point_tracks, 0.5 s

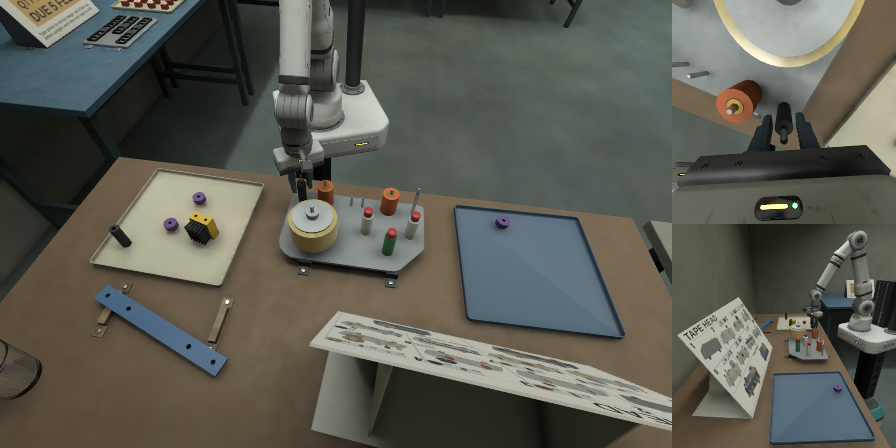R -90 -100 871, -1 61 79, -92 30 -24, 32. Base. Camera 721, 2 -61 -79
0: (297.1, 148.2, 0.776)
1: (309.9, 181.7, 0.877)
2: (291.1, 187.1, 0.865)
base: (0.000, 0.000, 0.000)

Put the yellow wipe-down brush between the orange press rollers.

0: (295.7, 135.6, 0.748)
1: (309.2, 171.8, 0.849)
2: (289.7, 177.2, 0.837)
